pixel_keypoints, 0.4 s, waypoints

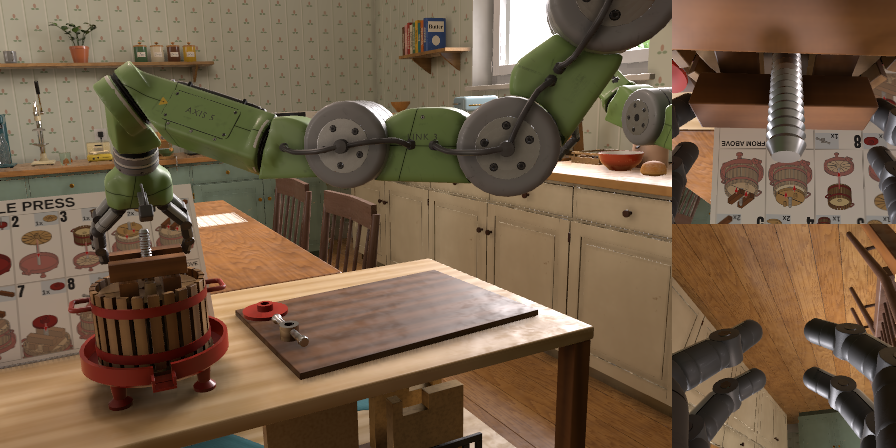R 503 -171 1359, -3 81 59, -99 7 -14, 26, tips 19 -21 146, 18 21 146, -18 21 147, -18 -21 146. L -302 32 900, -14 77 62, -93 11 -35, 103, tips 18 59 146, 18 -60 146, -18 -68 147, -18 68 147. Base. Camera 413, -4 -98 -21

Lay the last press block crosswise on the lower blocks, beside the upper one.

R722321500719391500698392500t500500501i500501501m500500500r500500500 L303435500268535501346521499t500501501m500500500r500501500 B500500500
